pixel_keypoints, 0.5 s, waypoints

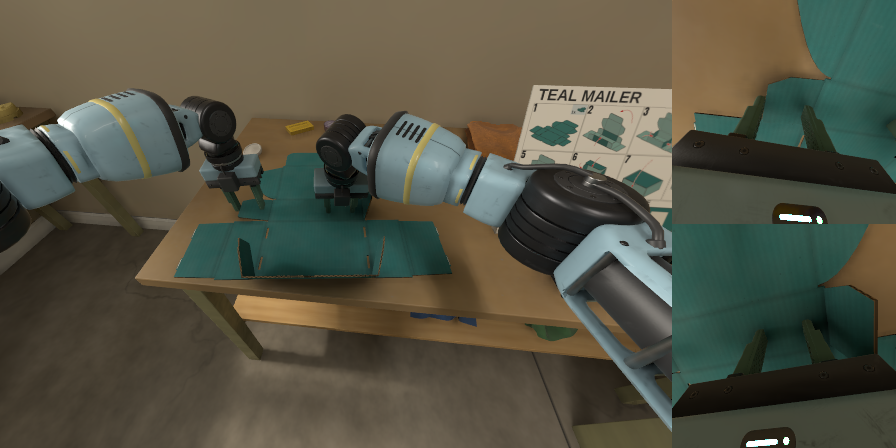R 11 -41 604, 0 46 89, 100 -2 1, 48. L -209 -47 595, 8 66 74, 100 -7 -5, 49. Base. Head 0 48. Camera 437, 0 -67 -74

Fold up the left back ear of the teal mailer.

R505433517488479513518478513 L397389463432455465407459468 B500500500
